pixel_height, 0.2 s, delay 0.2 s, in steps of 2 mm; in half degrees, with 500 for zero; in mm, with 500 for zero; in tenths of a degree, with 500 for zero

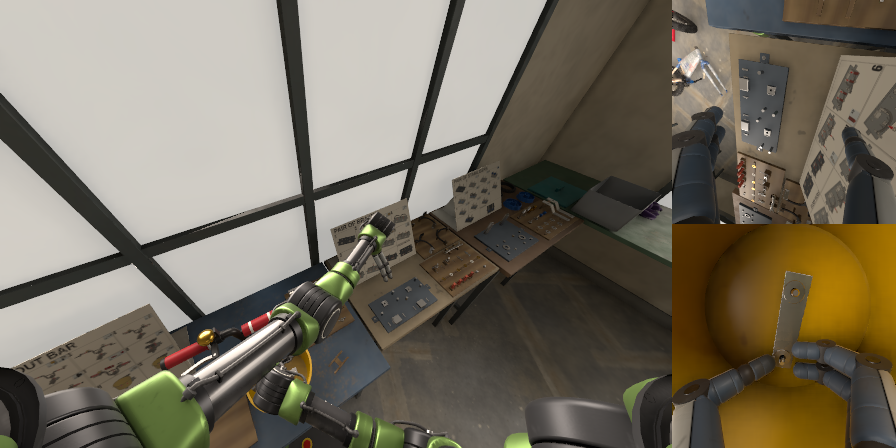R -196 863 159, -1 100 0, 71 1 -71, 16, tips 0 -17 129, 12 16 131, -12 16 130. L 153 738 521, 22 95 -21, -52 29 80, 126, tips 0 75 146, 12 -74 147, -12 -73 147. Base. Camera 1703, 0 69 72, 100 0 0

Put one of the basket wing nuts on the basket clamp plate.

R270379446500500500501t500500500i500500500m500500500 L374266483500500500480t500486500i500515500m500514500 B500500500
